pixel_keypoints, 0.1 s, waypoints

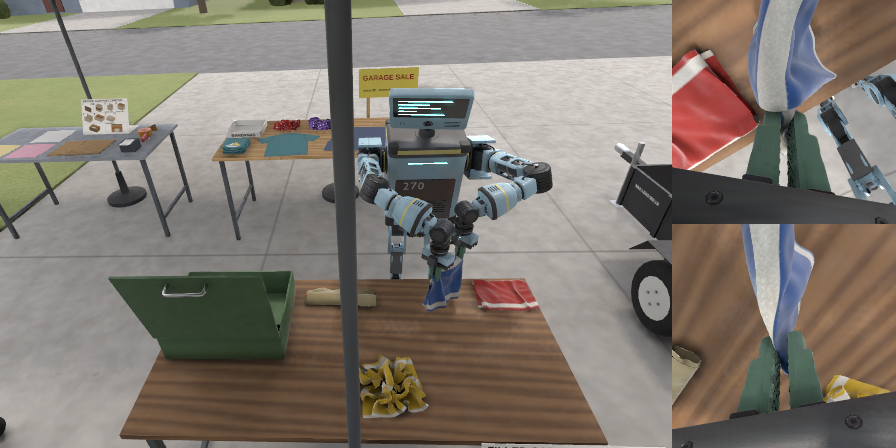R 376 202 1553, 1 85 53, 70 38 -61, 9. L 498 128 1648, 4 82 57, -65 -41 64, 7. Base. Camera 1265, -5 -83 -56

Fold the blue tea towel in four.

R601540497595576495598580499 L629514489623548488626551492 B501501500
